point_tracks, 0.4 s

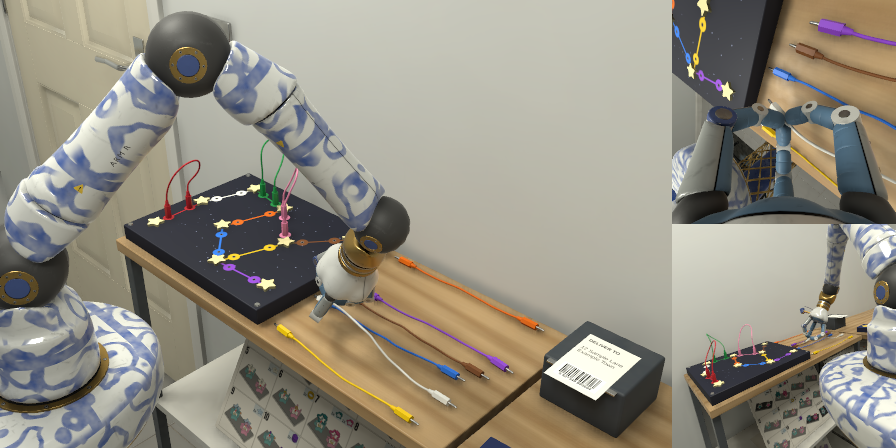R -12 119 1285, -28 47 84, 44 84 -32, 4, tips 0 -8 130, 9 5 133, -11 6 133. Base. Camera 788, -2 -87 -50
0: (350.3, 266.7, 1.184)
1: (323.7, 292.8, 1.289)
2: (330.6, 306.5, 1.281)
3: (0.000, -0.008, 0.130)
4: (0.009, 0.005, 0.133)
5: (-0.011, 0.006, 0.133)
base: (0.000, 0.000, 0.000)

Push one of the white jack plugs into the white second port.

0: (342.9, 255.2, 1.186)
1: (319.4, 285.3, 1.289)
2: (325.6, 296.1, 1.283)
3: (0.000, -0.005, 0.130)
4: (-0.001, -0.001, 0.124)
5: (0.001, 0.000, 0.124)
